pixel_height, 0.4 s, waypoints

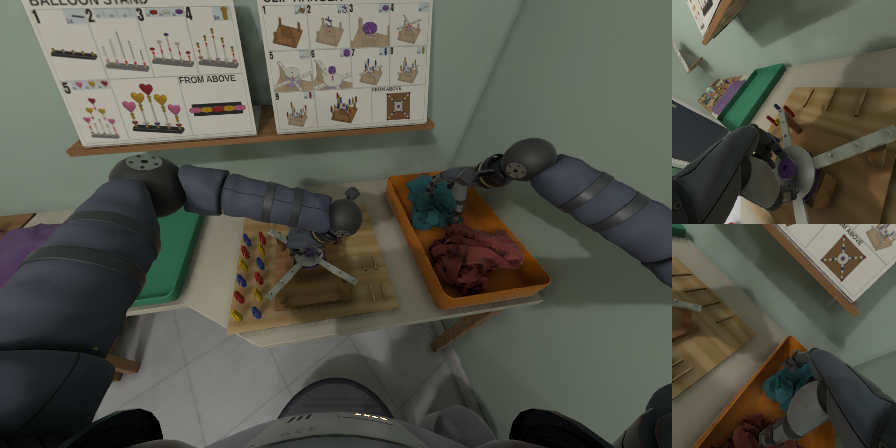R 286 417 435, -1 100 0, -32 0 95, 92, tips 15 -7 124, 24 101 125, 6 100 125, -10 40 66, -21 40 60. L -75 509 348, 0 100 1, 91 0 -41, 20, tips 15 -22 124, 15 -72 125, 6 -43 74, -10 -40 66, -21 -39 59. Base. Head 0 49. Camera 636, 0 75 66, 100 0 0

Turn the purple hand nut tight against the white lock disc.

R442202220500500500501t500500500m500500500l500500500 L307249127500500500496t500496500i500505500m500500501r500500500l500500501 B500500500
